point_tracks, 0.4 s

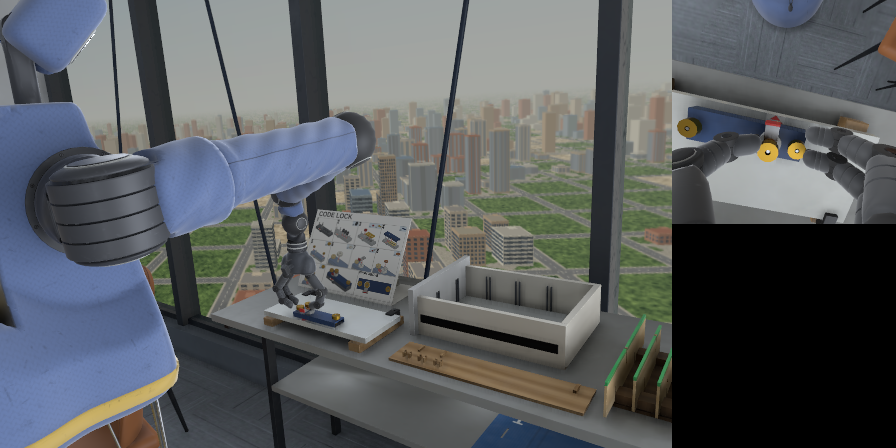R -102 250 1618, 7 97 23, -87 -6 50, 49, tips 0 -38 159, 15 34 160, -15 34 160. Base. Camera 684, -8 -97 -23
0: (297.9, 267.9, 1.590)
1: (310.8, 307.2, 1.600)
2: (291.7, 304.1, 1.635)
3: (0.000, -0.038, 0.159)
4: (0.015, 0.034, 0.160)
5: (-0.015, 0.034, 0.160)
base: (0.000, 0.000, 0.000)

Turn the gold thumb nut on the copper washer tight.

0: (303.5, 267.7, 1.590)
1: (315.5, 306.9, 1.602)
2: (297.9, 304.1, 1.634)
3: (0.000, -0.032, 0.158)
